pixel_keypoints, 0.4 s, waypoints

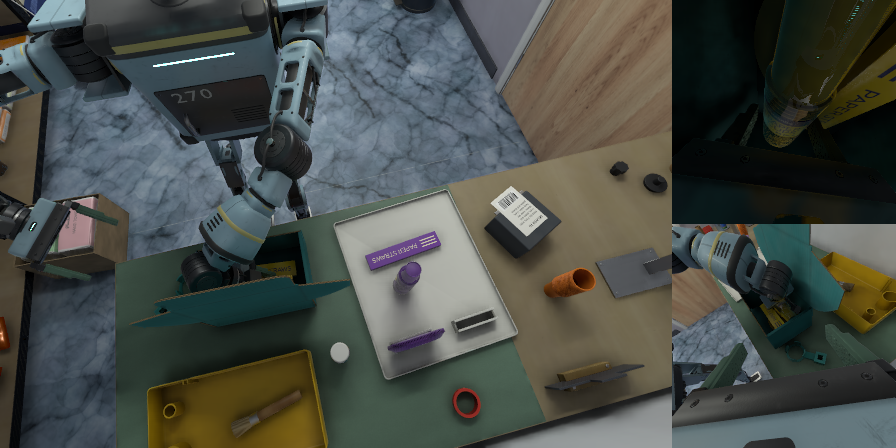R -483 49 703, 81 38 45, -23 91 -35, 110. L -166 168 893, 58 30 76, -18 -86 48, 69. Base. Camera 940, -3 -37 -93

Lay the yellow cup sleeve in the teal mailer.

R192502501 L397582493433569496437623491 B500500500
